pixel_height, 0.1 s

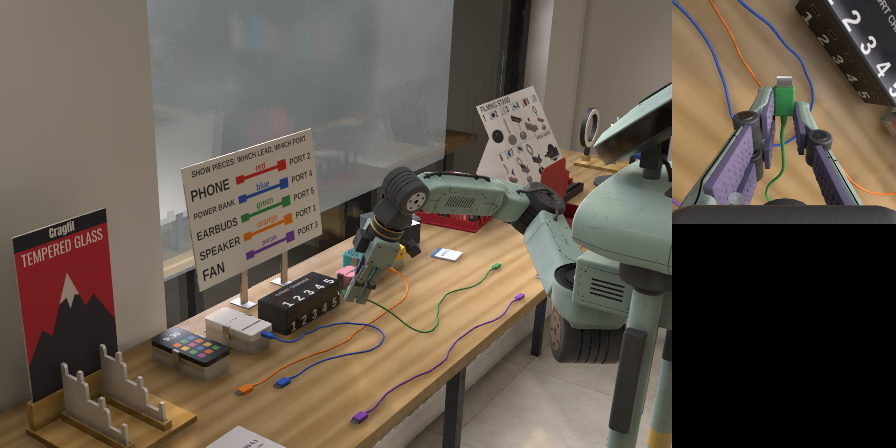R 50 715 1537, -35 92 18, -18 -25 95, 16. Base. Camera 830, 1 35 94, 100 -1 0

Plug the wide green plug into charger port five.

R355285115495518502484 B500500500
